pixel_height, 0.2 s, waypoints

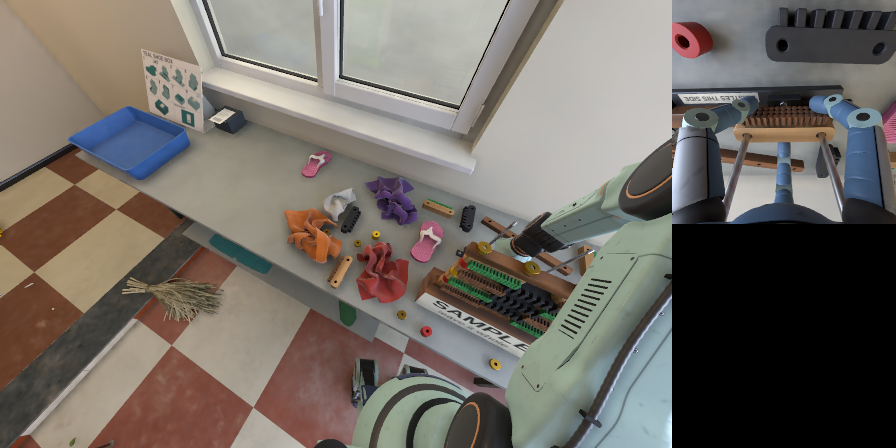R 523 720 315, 8 99 12, -50 -7 86, 66, tips 0 -41 147, 36 20 146, -36 21 147. Base. Camera 774, 0 84 55, 100 0 0

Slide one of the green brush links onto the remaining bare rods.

R496259078500500501500t500499500i500500500m500500500 B500500500
